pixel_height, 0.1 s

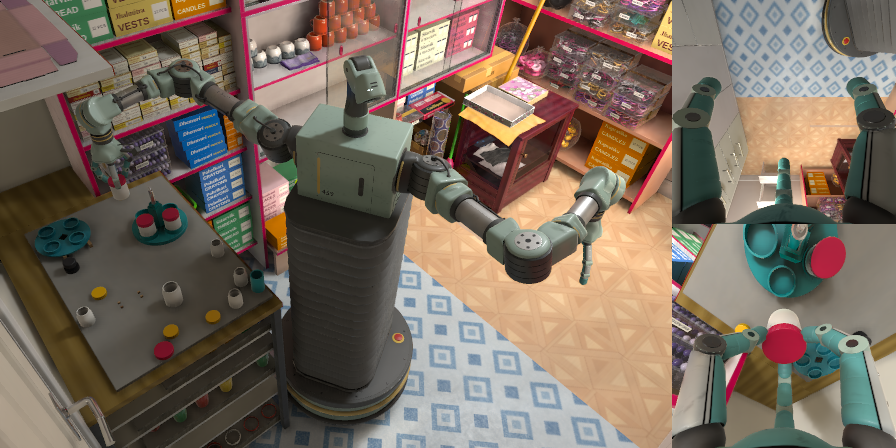R -648 1079 1270, 0 100 0, -57 0 -82, 43, tips 0 -29 145, 25 16 145, -25 16 145. L 631 1025 937, 0 100 0, -94 0 35, 142, tips 0 82 147, 71 -41 147, -71 -41 147. Base. Camera 1270, 2 70 71, 100 -3 0

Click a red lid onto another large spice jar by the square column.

R136168213500485499485t500528486i465479478m535479478 L567255245500500500500 B500500500
